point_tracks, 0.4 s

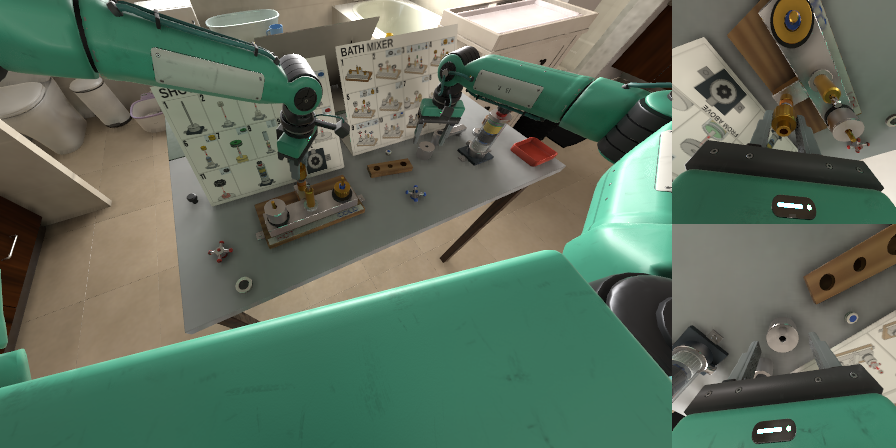R 298 -270 720, 1 54 84, -100 -7 5, 71. L -93 -139 568, -13 48 87, -33 80 -49, 34. Base. Camera 528, 0 -53 -85
0: (442.7, 102.1, 0.618)
1: (442.2, 139.9, 0.717)
2: (413.4, 138.4, 0.722)
10: (297.5, 128.0, 0.464)
11: (293.9, 175.4, 0.555)
12: (302.7, 161.0, 0.582)
base: (0.000, 0.000, 0.000)

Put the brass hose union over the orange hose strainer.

0: (442.7, 102.1, 0.619)
1: (442.2, 139.9, 0.717)
2: (413.4, 138.4, 0.722)
10: (298.7, 132.5, 0.471)
11: (295.1, 177.2, 0.564)
12: (302.1, 165.6, 0.586)
